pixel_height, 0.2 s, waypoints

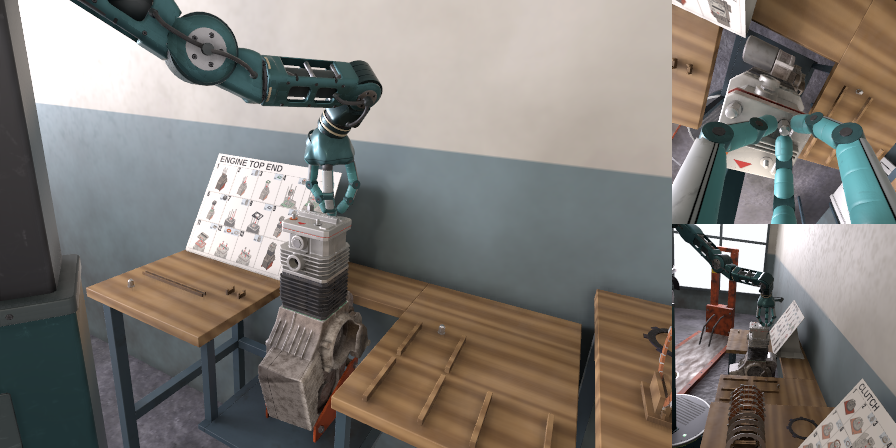R 4 239 817, 9 99 5, 80 -4 -60, 16, tips 0 -17 152, 15 8 152, -13 7 152. Base. Camera 485, 1 32 95, 100 -4 0

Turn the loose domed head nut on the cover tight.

R332206247498442488501t500500500i500500500m498501501 B500500500
